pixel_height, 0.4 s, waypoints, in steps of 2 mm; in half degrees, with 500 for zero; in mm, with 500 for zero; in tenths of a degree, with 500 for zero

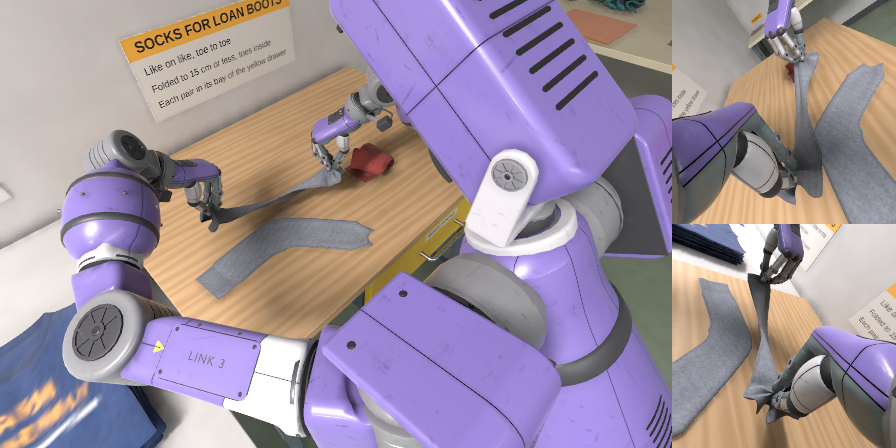R -30 536 647, -4 100 3, -100 -4 2, 0, tips 14 35 125, 21 48 125, 5 48 125, -13 47 121. L -268 536 524, 2 100 3, -58 4 -81, 0, tips 16 -33 124, 22 -46 124, 5 -46 125, -13 -47 122. Base. Camera 1477, -2 75 66, 100 3 0

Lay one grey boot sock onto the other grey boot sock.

R337205445497511500501t502514496i499493497m500497499r500500500 L214242445500511500500t501492498i498505498m500502499
